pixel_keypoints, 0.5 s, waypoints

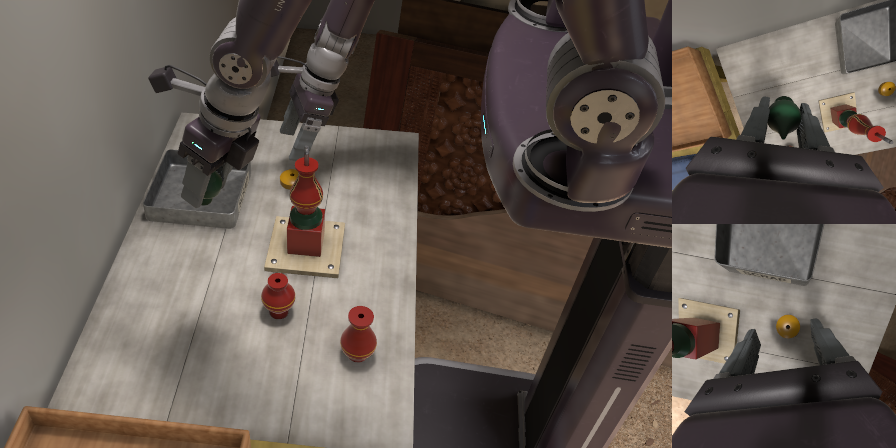R -81 -156 1278, -37 72 59, -26 -69 68, 72. L -175 -51 906, -34 62 71, 49 -53 69, 40. Base. Camera 889, 4 -72 -70

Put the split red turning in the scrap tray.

R484207395468326395450280402 L389345500380428496356456504 B500500500
